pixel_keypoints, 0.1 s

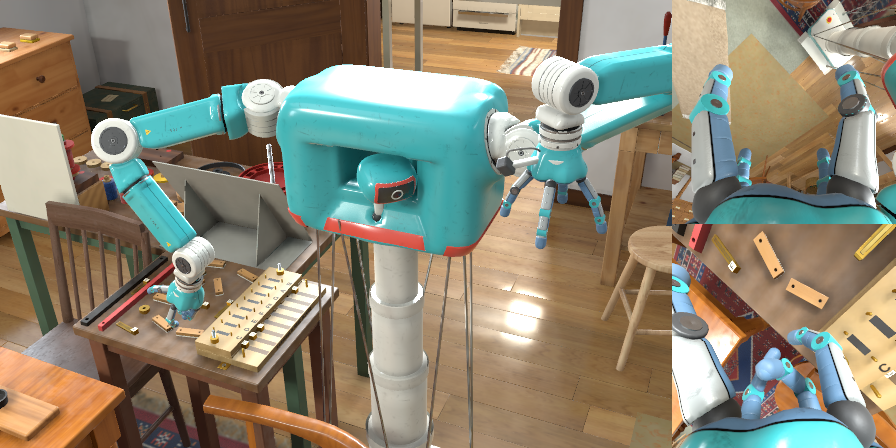R -360 220 1780, -26 70 66, 79 55 -27, 67, tips 0 -97 106, 15 0 123, 0 -17 79, -15 0 123. L 332 -9 1178, 6 87 50, -89 -18 41, 126, tips 0 73 123, 73 0 123, 0 -73 123, -73 0 123. Base. Camera 1162, -6 -86 -50

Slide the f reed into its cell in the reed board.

R327583512310618512334648512t500499499i500500500m500500500r500500501 L720384501 B500500500
